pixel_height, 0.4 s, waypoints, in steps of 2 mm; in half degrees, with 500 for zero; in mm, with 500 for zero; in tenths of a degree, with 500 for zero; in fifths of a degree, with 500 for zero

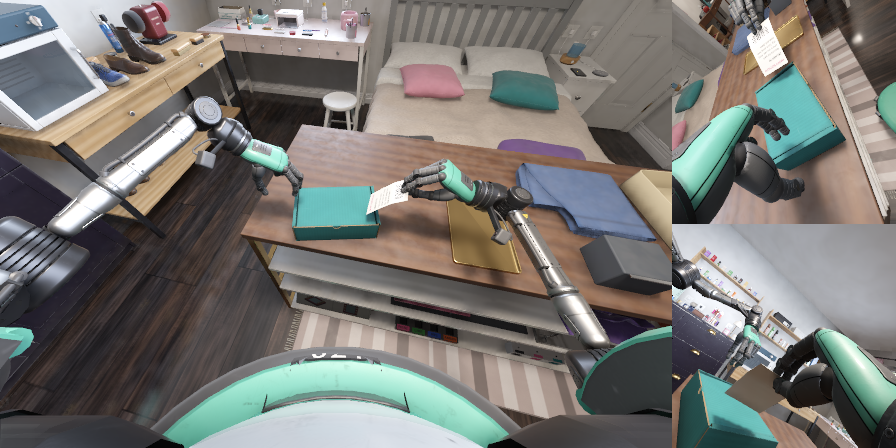R 167 377 369, -85 47 24, -46 -88 12, 0, tips 15 41 124, 23 52 124, 7 52 125, -11 43 56, -22 42 51. L -144 418 406, 1 100 0, -100 1 -6, 60, tips 15 -9 124, 24 -84 125, 6 -85 125, -10 -40 66, -21 -39 60. Base. Head 0 52. Camera 1373, 0 81 58, 100 0 0

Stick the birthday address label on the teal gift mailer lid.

R365176498500475500500t500511496i499494498m499494497r500500500l500500500 L279190477500500500501t500500500i499500500r500500500l500500500 B500500500
